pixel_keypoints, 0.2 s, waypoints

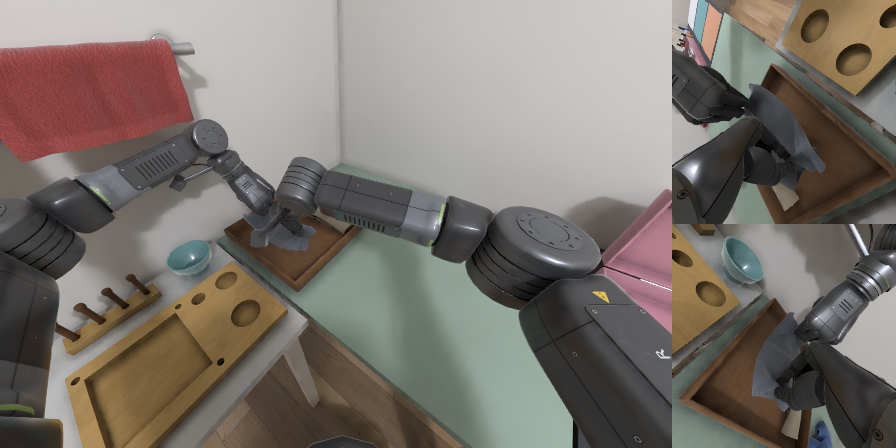R -96 19 555, 23 55 80, -78 -39 49, 0, tips 13 37 125, 17 51 126, 6 45 63, -10 43 56, -22 42 51. L -205 -36 623, 0 31 95, -73 -64 21, 0, tips 16 -38 125, 16 -53 126, 7 -45 63, -10 -43 56, -22 -42 51. Base. Head 12 32. Camera 1262, -3 -75 -66

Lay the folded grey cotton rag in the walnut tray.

R436463509460511508455506508t505529488i505474487m500500500r500500500l501499500 L408449509421475507426482507t503472487i506529486m500500500r500500500l500500500 B500500500
